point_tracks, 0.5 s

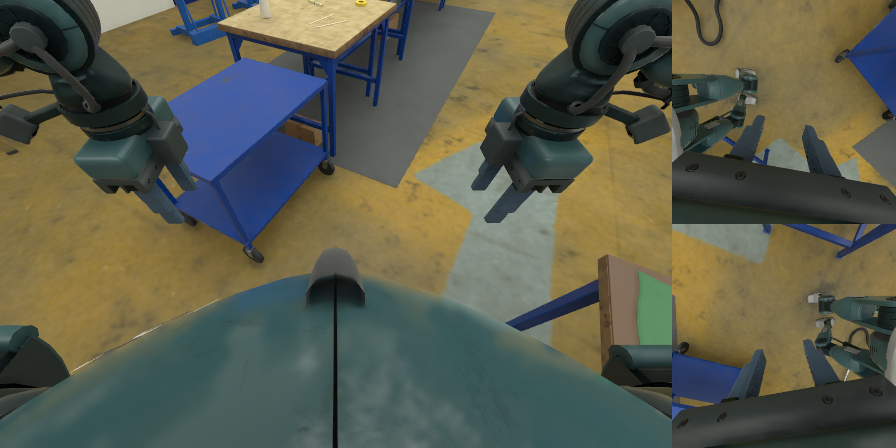R 219 -37 366, 0 57 82, 1 82 -57, 50. L -222 -36 362, -1 57 82, -1 -82 57, 50. Base. Head 0 55. Camera 1420, 0 -57 -82
0: (543.9, 123.0, 0.267)
1: (479.4, 179.7, 0.386)
2: (496.3, 217.1, 0.346)
10: (121.2, 122.3, 0.264)
11: (186.8, 179.7, 0.382)
12: (170.2, 217.8, 0.343)
base: (0.000, 0.000, 0.000)
head: (-0.002, 0.961)

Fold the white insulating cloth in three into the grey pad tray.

0: (543.2, 122.6, 0.269)
1: (479.1, 179.4, 0.387)
2: (496.0, 216.6, 0.347)
10: (122.4, 121.9, 0.265)
11: (187.3, 179.4, 0.383)
12: (170.8, 217.2, 0.343)
base: (0.091, -0.004, -0.087)
head: (0.000, 0.961)
